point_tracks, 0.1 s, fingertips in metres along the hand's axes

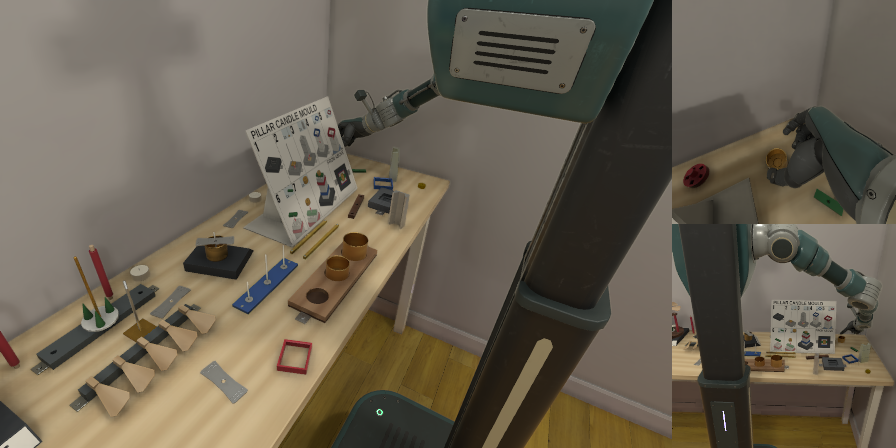R -13 -243 1195, -65 73 21, -34 -53 78, 40, tips 15 9 125, 15 84 125, 6 43 75, -10 40 67, -21 39 60. Base. Camera 530, 5 -83 -55
0: (356.0, 117.0, 1.170)
1: (334.0, 150.1, 1.172)
2: (327.9, 143.1, 1.218)
3 thumb: (0.015, 0.009, 0.125)
4 index: (0.015, 0.084, 0.125)
5 middle: (0.006, 0.043, 0.075)
6 ring: (-0.010, 0.040, 0.067)
7 little: (-0.021, 0.039, 0.060)
base: (0.000, 0.000, 0.000)

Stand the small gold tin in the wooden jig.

0: (353.8, 120.7, 1.176)
1: (332.0, 153.8, 1.179)
2: (326.1, 146.6, 1.226)
3 thumb: (0.015, 0.009, 0.124)
5 middle: (0.006, 0.043, 0.074)
7 little: (-0.021, 0.039, 0.059)
